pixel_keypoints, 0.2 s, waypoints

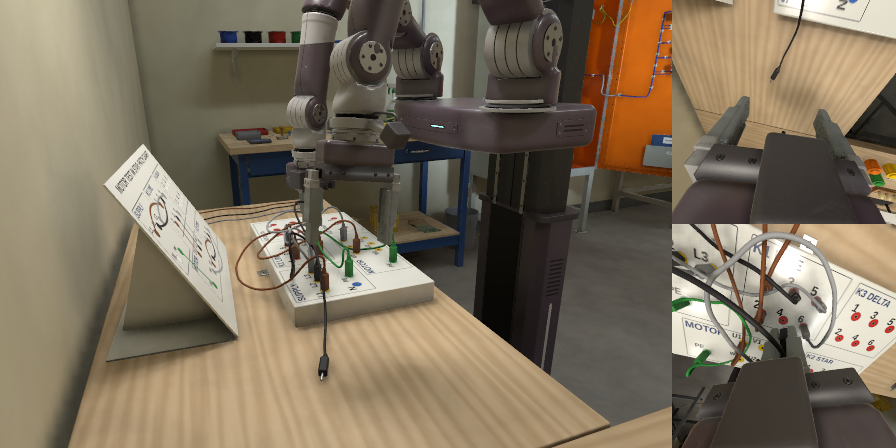R -51 -7 950, 3 95 32, -76 -19 62, 12. L 18 14 603, -6 98 16, 95 0 32, 94. Base. Camera 1210, -3 -95 -31

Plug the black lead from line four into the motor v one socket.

R473410500479494504472491496 L508419427549551447462564445 B500500500
